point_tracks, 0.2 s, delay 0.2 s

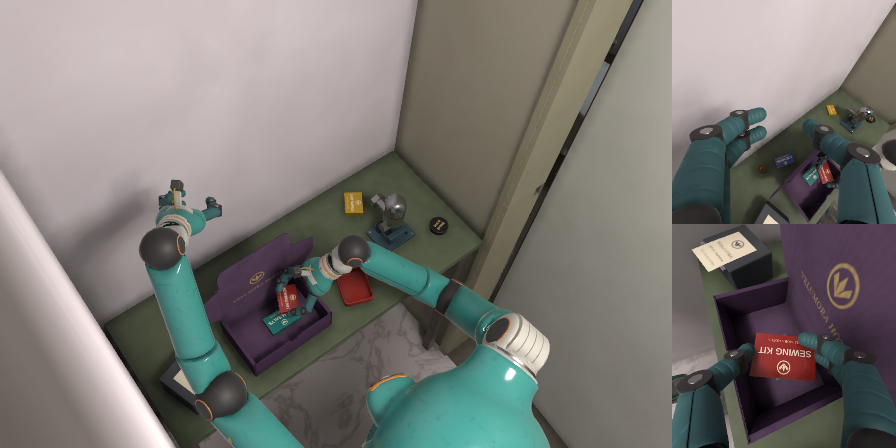R -118 178 1687, -68 50 54, -31 -86 41, 55, tips 0 -41 146, 12 23 146, -12 40 147. L -281 -45 1386, 4 -37 93, 100 7 -2, 40, tips 0 29 146, 12 -27 147, -12 -27 147. Base. Camera 1660, 3 -53 -85
0: (318.9, 273.5, 1.622)
1: (290.4, 310.7, 1.672)
2: (281.6, 282.6, 1.703)
3: (0.000, -0.041, 0.146)
4: (0.012, 0.023, 0.146)
5: (-0.012, 0.040, 0.147)
10: (178.3, 222.4, 1.274)
11: (208.4, 201.2, 1.385)
12: (178.5, 199.0, 1.386)
13: (0.000, 0.029, 0.146)
14: (0.012, -0.027, 0.147)
15: (-0.012, -0.027, 0.147)
base: (0.000, 0.000, 0.000)

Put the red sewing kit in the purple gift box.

0: (289.1, 282.8, 1.605)
1: (266.4, 323.4, 1.650)
2: (253.5, 303.5, 1.670)
3: (0.000, -0.026, 0.144)
4: (0.012, 0.020, 0.145)
5: (-0.012, 0.022, 0.145)
10: (178.0, 222.5, 1.275)
11: (208.2, 201.3, 1.386)
12: (178.3, 199.1, 1.387)
14: (0.012, -0.028, 0.147)
15: (-0.012, -0.028, 0.147)
